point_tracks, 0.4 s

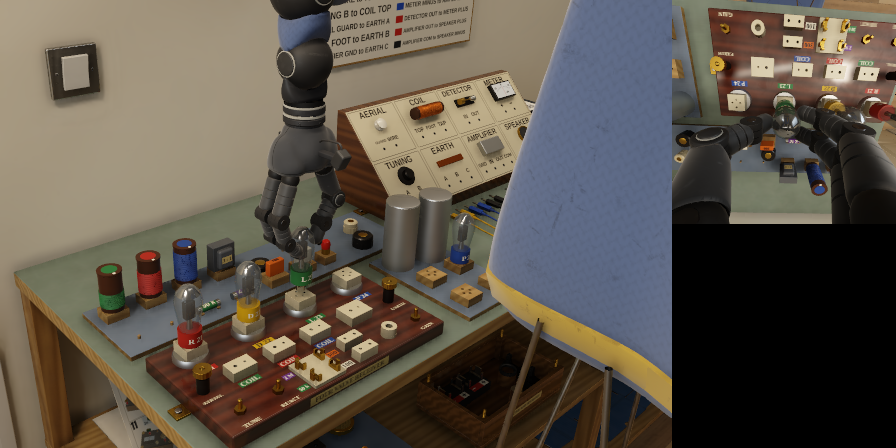R -50 19 1127, -3 91 41, -74 26 -63, 28, tips 0 -26 176, 15 26 178, -15 24 177. Base. Camera 670, 4 -89 -44
0: (302.6, 159.8, 1.078)
1: (313.9, 231.4, 1.142)
2: (289.3, 240.1, 1.112)
3: (0.000, -0.026, 0.176)
4: (0.015, 0.026, 0.178)
5: (-0.015, 0.024, 0.177)
base: (0.000, 0.000, 0.000)

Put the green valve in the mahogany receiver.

0: (302.1, 166.2, 1.083)
1: (309.5, 238.5, 1.142)
2: (292.7, 244.5, 1.122)
3: (0.000, 0.000, 0.165)
4: (0.015, 0.003, 0.170)
5: (-0.015, 0.005, 0.170)
